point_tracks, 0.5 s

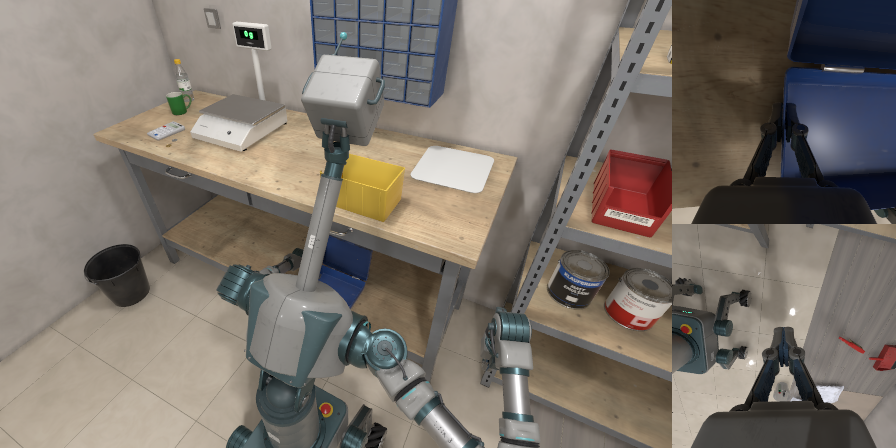R 398 369 959, 8 65 75, 96 16 -24, 0. L -93 259 1838, 32 51 80, 86 21 -47, 3. Base. Camera 1637, -3 -77 -64
0: (498.2, 345.3, 0.868)
1: (482.4, 362.6, 0.961)
2: (490.4, 364.5, 0.956)
10: (307.6, 264.5, 1.742)
11: (318.5, 275.0, 1.833)
12: (314.8, 273.8, 1.844)
base: (0.000, 0.000, 0.000)

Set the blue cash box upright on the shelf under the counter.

0: (498.3, 345.5, 0.868)
1: (482.2, 362.6, 0.961)
2: (490.7, 364.7, 0.956)
10: (307.6, 264.7, 1.741)
11: (321.0, 275.9, 1.825)
12: (312.3, 272.9, 1.850)
